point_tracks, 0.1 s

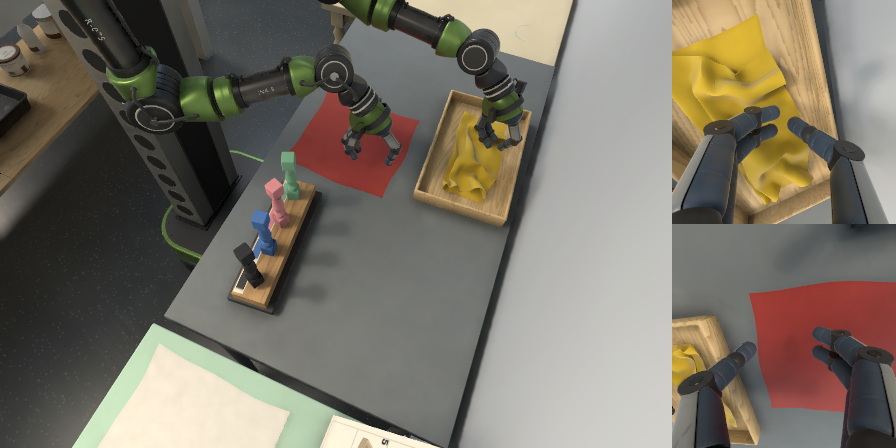R 82 -156 988, 10 52 85, -91 -30 29, 62, tips 0 -40 146, 12 39 147, -12 39 147. L 381 -192 1028, 20 53 82, 66 54 -51, 9, tips 0 13 144, 12 -13 145, -12 -14 145. Base. Camera 841, 0 -48 -88
0: (369.5, 116.0, 0.887)
1: (387.8, 159.1, 0.977)
2: (354.4, 149.8, 1.000)
3: (0.000, -0.040, 0.146)
4: (0.012, 0.039, 0.147)
5: (-0.012, 0.039, 0.147)
10: (501.8, 103.6, 0.930)
11: (501.1, 144.9, 1.021)
12: (490.8, 139.5, 1.035)
13: (0.000, 0.013, 0.144)
14: (0.012, -0.013, 0.145)
15: (-0.012, -0.014, 0.145)
base: (0.000, 0.000, 0.000)

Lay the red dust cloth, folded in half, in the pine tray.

0: (343.7, 117.9, 0.896)
1: (359.8, 160.4, 0.991)
2: (327.3, 148.9, 1.009)
4: (0.012, 0.038, 0.147)
5: (-0.012, 0.038, 0.147)
10: (502.5, 108.1, 0.943)
11: (501.4, 148.2, 1.034)
12: (492.3, 143.4, 1.048)
13: (0.000, 0.012, 0.144)
14: (0.012, -0.012, 0.146)
15: (-0.012, -0.013, 0.145)
